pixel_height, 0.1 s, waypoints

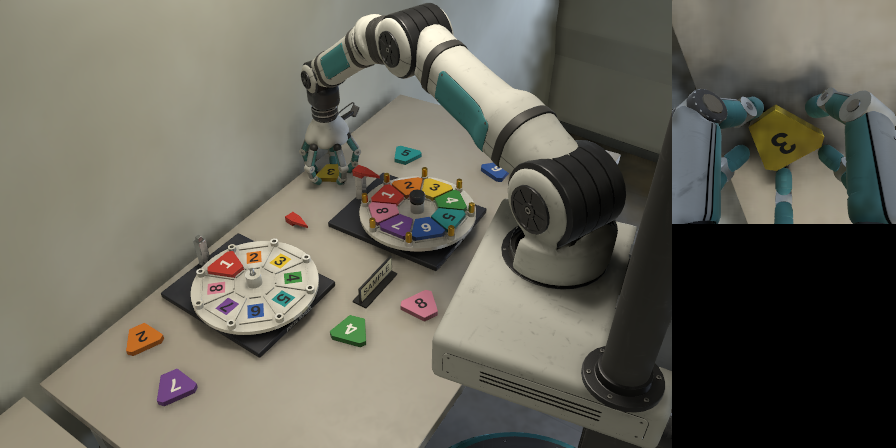R -80 896 1296, 0 100 0, -11 0 -99, 71, tips 0 -44 147, 42 -13 147, 26 35 146, -26 35 146, -42 -14 147. Base. Camera 912, -5 63 77, 100 7 0

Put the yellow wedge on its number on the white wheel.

R330169016500501500489t500508500i494501500m498497500r503496500l506502500
